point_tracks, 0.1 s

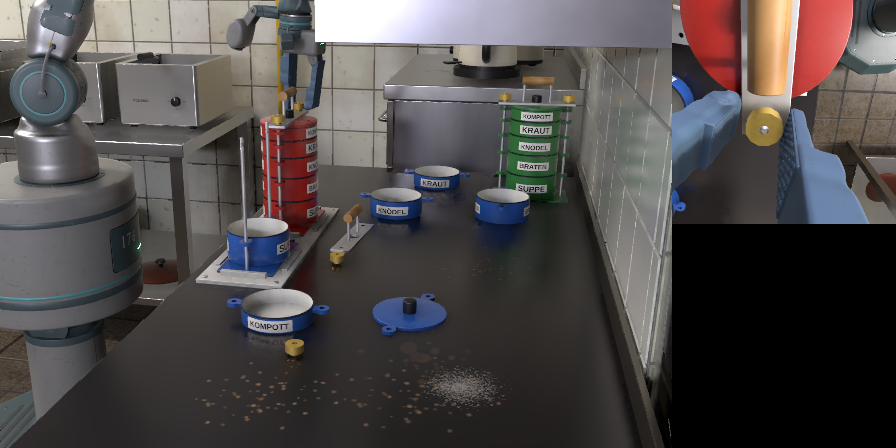R -88 -245 1584, -6 94 34, -89 -20 40, 33. Base. Camera 505, 0 -95 -32
0: (293.9, 41.5, 1.543)
1: (302.9, 103.7, 1.573)
2: (280.1, 100.0, 1.594)
base: (0.000, 0.000, 0.000)

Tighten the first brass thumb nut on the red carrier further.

0: (293.3, 42.3, 1.540)
1: (303.4, 103.8, 1.579)
2: (277.1, 102.4, 1.574)
